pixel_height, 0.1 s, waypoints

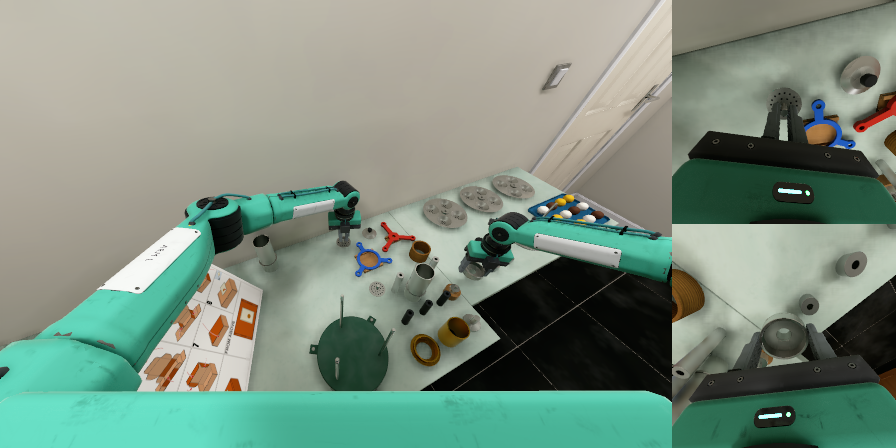R 456 652 393, 0 100 -1, 98 0 -20, 64. L 28 659 539, 0 100 0, 100 0 6, 11. Base. Head 0 47. Camera 721, 0 73 68, 100 0 0

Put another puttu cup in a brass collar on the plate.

R479261117500499499490 L343228110501500500489 B500499500 E498501
